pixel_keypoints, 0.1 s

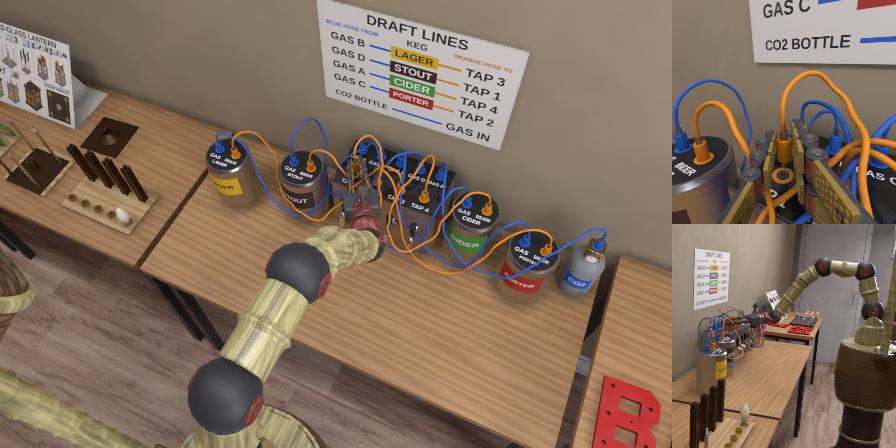R 54 -159 1515, -8 -76 64, 99 -12 -2, 17. Base. Camera 2242, -6 -53 -85

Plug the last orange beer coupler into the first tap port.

R522462503514414503521413503 B500500500
